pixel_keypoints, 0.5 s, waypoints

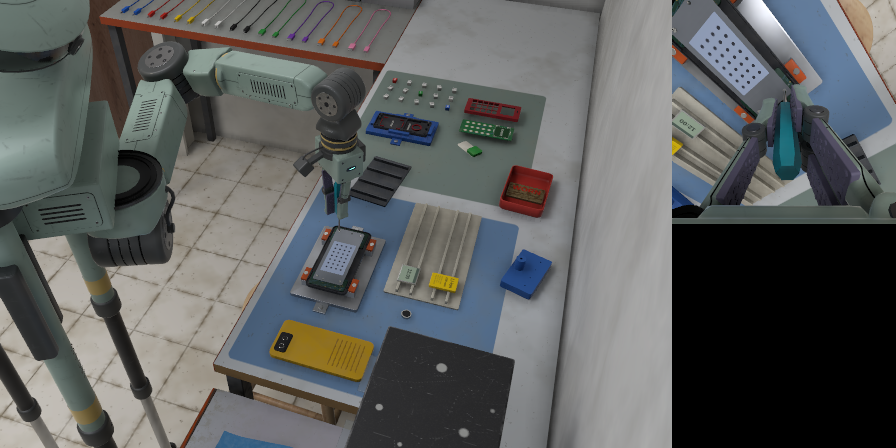R 6 -32 1238, 1 73 69, -50 -59 63, 12. Base. Camera 926, -1 -73 -69

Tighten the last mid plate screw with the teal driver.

R502398501500478503504469498
